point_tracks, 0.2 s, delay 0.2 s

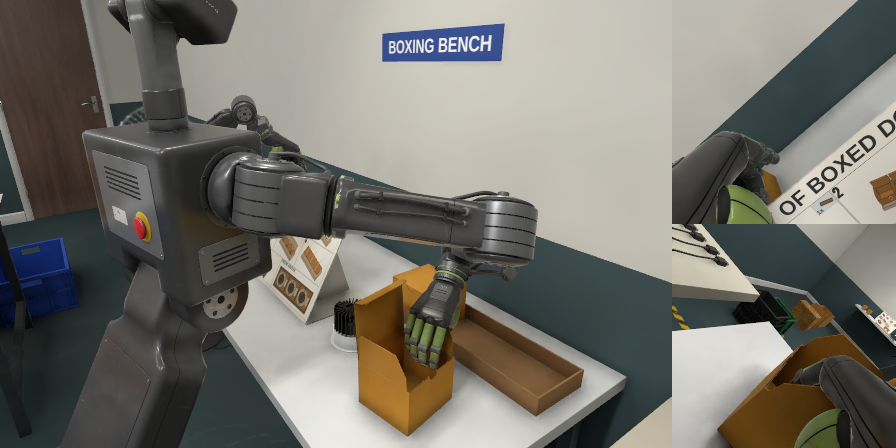R 187 249 845, -12 98 18, -52 9 -85, 34, tips 15 22 124, 21 72 125, 4 71 125, -12 71 121, -28 72 109. L -138 -135 1294, 3 93 35, -89 19 -41, 72, tips 15 13 123, 15 -106 124, 6 -44 74, -10 -41 66, -21 -39 60. Base. Camera 613, -3 -93 -36
0: (444.9, 294.9, 0.824)
1: (439.4, 350.9, 0.868)
2: (429.7, 360.8, 0.822)
3: (0.015, 0.022, 0.124)
4: (0.021, 0.072, 0.125)
5: (0.004, 0.071, 0.125)
6: (-0.012, 0.071, 0.121)
7: (-0.028, 0.072, 0.109)
10: (284.0, 133.9, 1.252)
11: (271.7, 178.3, 1.275)
12: (301.9, 173.6, 1.313)
13: (0.015, 0.013, 0.123)
14: (0.015, -0.106, 0.124)
15: (0.006, -0.044, 0.074)
16: (-0.010, -0.041, 0.066)
17: (-0.021, -0.039, 0.060)
base: (0.000, 0.000, 0.000)

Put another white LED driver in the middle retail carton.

0: (445.8, 285.9, 0.817)
1: (440.2, 342.8, 0.861)
2: (430.4, 352.3, 0.815)
5: (0.004, 0.071, 0.126)
6: (-0.012, 0.072, 0.121)
7: (-0.028, 0.074, 0.109)
10: (284.0, 134.0, 1.252)
11: (271.8, 178.3, 1.275)
12: (301.9, 173.7, 1.313)
13: (0.016, 0.012, 0.123)
14: (0.015, -0.105, 0.123)
